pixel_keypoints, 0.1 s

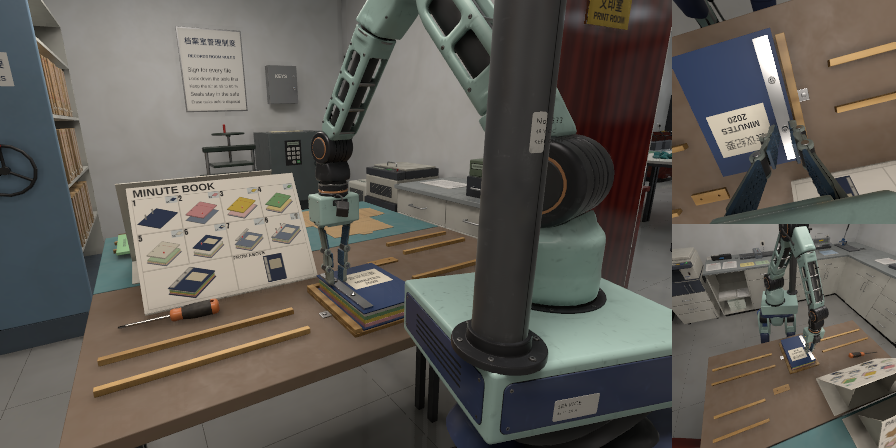R 0 111 866, 3 97 26, -88 15 -45, 19. Base. Camera 411, -3 -96 -27

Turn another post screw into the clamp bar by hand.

R497496498504568509493577488
